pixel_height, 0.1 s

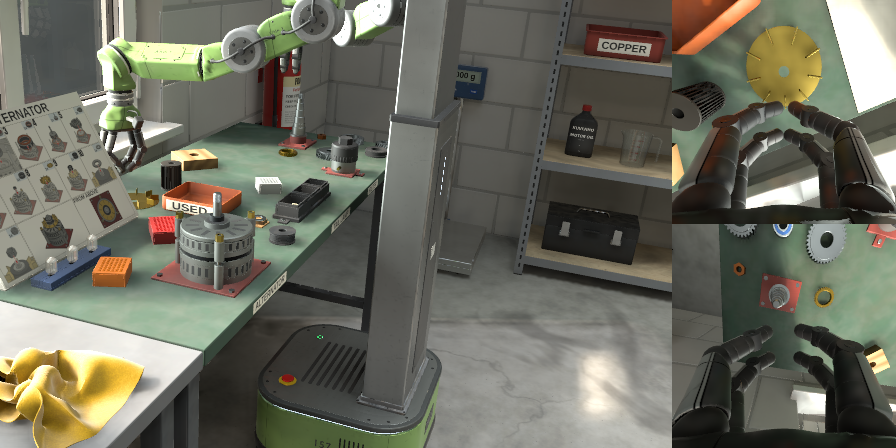R -111 372 2288, 0 100 0, -9 0 -100, 23, tips 18 -19 146, 18 20 147, -18 19 146, -18 -19 147. L -468 538 1697, 1 100 0, -74 1 -67, 4, tips 19 11 144, 18 -9 144, -18 -8 144, -18 8 144. Base. Camera 614, 3 36 93, 100 -8 0

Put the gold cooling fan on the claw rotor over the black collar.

R290067241500500500501t500500500i500500500m500499500r500500500 L120173053500493502504t500504502i500493503m500492502r500508502 B500500500
